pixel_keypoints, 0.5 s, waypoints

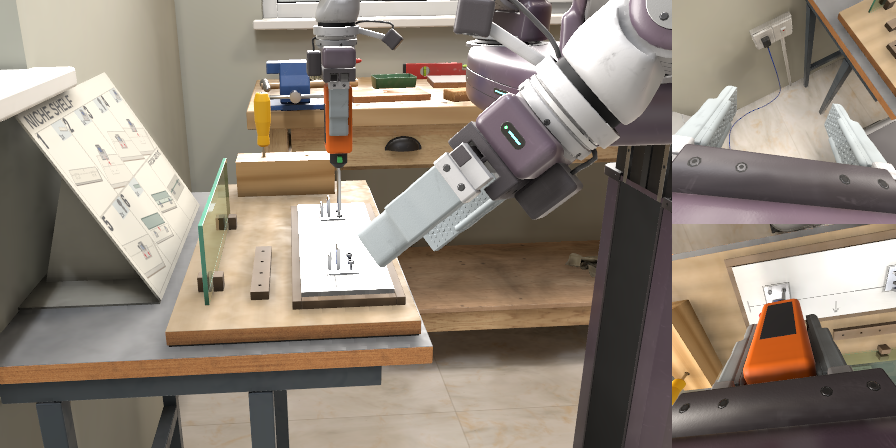R 1 -159 1055, 1 94 34, 10 34 -94, 46. L 56 7 487, -69 60 42, 48 -7 88, 94. Base. Camera 1190, -1 -94 -34

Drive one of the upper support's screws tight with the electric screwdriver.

R499217490498329486502339494 L707354500
